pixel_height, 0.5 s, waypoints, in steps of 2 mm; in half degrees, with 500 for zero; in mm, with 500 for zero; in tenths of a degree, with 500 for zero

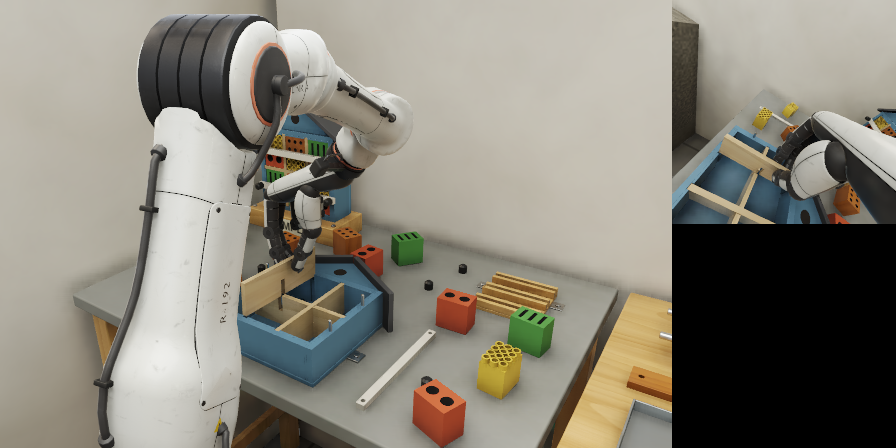R -83 441 888, -9 100 -5, -79 -4 61, 2, tips 22 54 176, 34 77 178, 10 78 178, -15 61 80, -31 59 72. Base. Camera 1384, -1 39 92, 100 2 0

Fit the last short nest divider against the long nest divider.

R290262468503500497498t504526490i496486494m499487493r500500499l501500500 B499499500
